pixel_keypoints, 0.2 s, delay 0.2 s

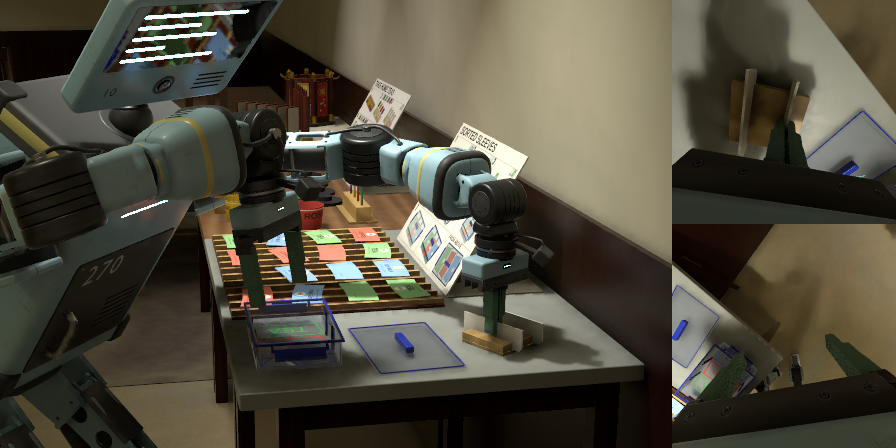R -79 85 1448, 16 97 17, -43 22 -88, 110. L 259 166 1735, 1 97 24, -77 16 -62, 2. Base. Camera 625, 0 -97 -25

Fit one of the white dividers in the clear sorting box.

L654506495648613496655610494 B500500500
